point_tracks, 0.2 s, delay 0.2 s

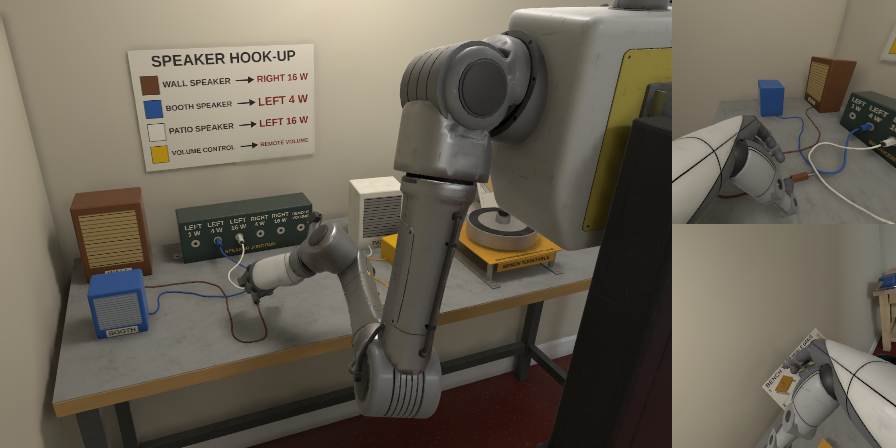R 508 -353 1234, -73 24 64, 59 -23 77, 104, tips 9 -10 133, 25 112 135, 7 113 135, -11 113 131. L -158 135 1132, -20 45 87, 95 -13 29, 13, tips 16 -30 123, 18 -72 124, 6 -47 80, -11 -43 71. Base. Camera 675, 1 -90 -43
0: (601.2, 52.4, 1.157)
1: (540.4, 75.5, 1.186)
2: (554.7, 74.7, 1.281)
3: (0.009, -0.010, 0.133)
4: (0.025, 0.112, 0.135)
5: (0.007, 0.113, 0.135)
6: (-0.011, 0.113, 0.131)
10: (267.9, 263.5, 1.028)
11: (270.4, 283.2, 1.137)
12: (255.3, 285.7, 1.127)
13: (0.016, -0.030, 0.123)
14: (0.018, -0.072, 0.124)
15: (0.006, -0.047, 0.080)
16: (-0.011, -0.043, 0.071)
base: (0.000, 0.000, 0.000)

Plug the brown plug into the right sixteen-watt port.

0: (600.7, 52.5, 1.158)
1: (540.0, 75.6, 1.187)
2: (554.4, 74.8, 1.282)
10: (270.5, 273.6, 1.017)
11: (272.6, 290.8, 1.128)
12: (257.3, 293.5, 1.118)
13: (0.017, -0.030, 0.123)
14: (0.017, -0.072, 0.124)
